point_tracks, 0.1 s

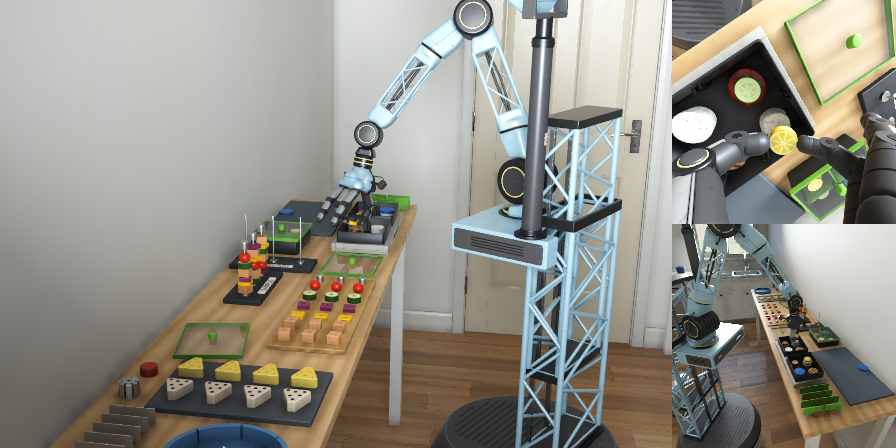R 46 -2 2704, -20 98 9, -69 -7 -72, 31, tips 0 -29 157, 30 105 171, 0 25 160, -30 106 170. Base. Camera 1688, 0 -96 -27
0: (357.7, 184.1, 2.694)
1: (355.5, 222.8, 2.723)
2: (344.2, 221.6, 2.686)
3: (0.000, -0.029, 0.157)
4: (0.030, 0.105, 0.171)
5: (0.000, 0.025, 0.160)
6: (-0.030, 0.106, 0.170)
base: (0.000, 0.000, 0.000)

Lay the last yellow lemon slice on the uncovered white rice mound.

0: (357.7, 188.0, 2.698)
1: (354.0, 226.5, 2.722)
2: (345.9, 225.6, 2.696)
3: (0.000, -0.027, 0.157)
5: (0.000, 0.022, 0.159)
